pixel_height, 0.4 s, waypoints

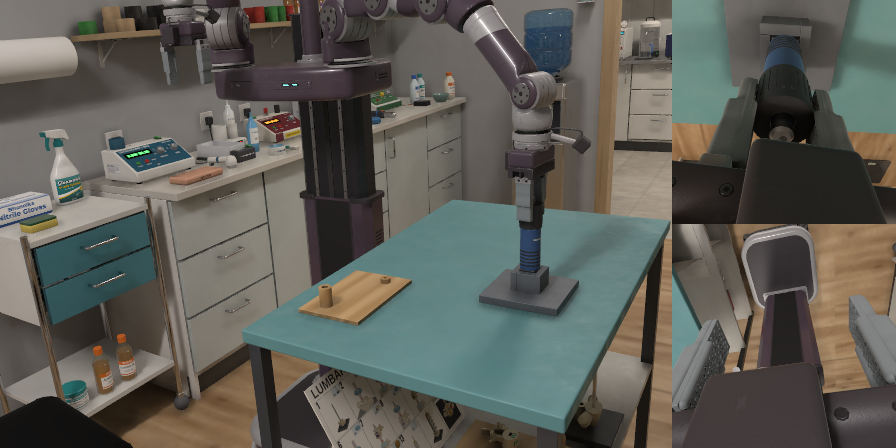R -342 92 1474, 0 100 0, -84 0 54, 94. L 342 363 1151, 0 100 0, 66 0 75, 40. Base. Camera 537, -2 30 95, 100 7 0

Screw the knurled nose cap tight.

R188078444500500500500 L530210174500498500514 B500500500
